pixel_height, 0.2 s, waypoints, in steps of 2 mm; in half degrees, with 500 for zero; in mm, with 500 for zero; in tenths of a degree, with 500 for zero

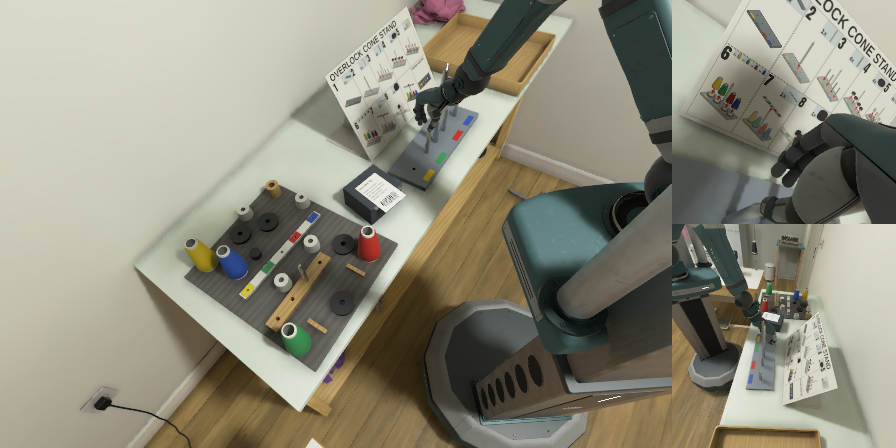R 175 721 787, 0 100 0, -48 0 88, 21, tips 14 29 124, 21 65 125, 4 66 125. Base. Camera 1636, -10 83 54, 99 11 0

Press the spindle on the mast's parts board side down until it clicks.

R425130445500500500501t501499501i500500500m500500500 B500500500
